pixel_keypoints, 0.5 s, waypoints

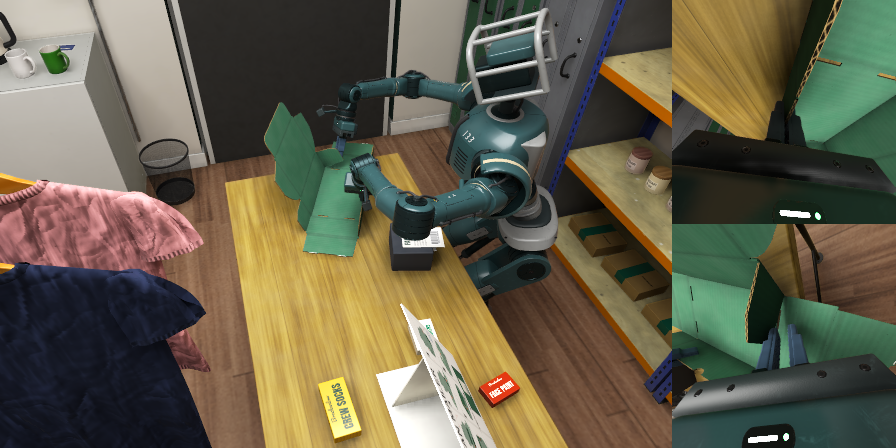R 9 -237 1724, -18 93 33, -23 -36 90, 13. L 88 -83 1559, 6 35 93, -99 -12 11, 2. Base. Camera 1884, -2 -71 -70

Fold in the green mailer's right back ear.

R511359466500411480500402484 L527436500525459501529460501
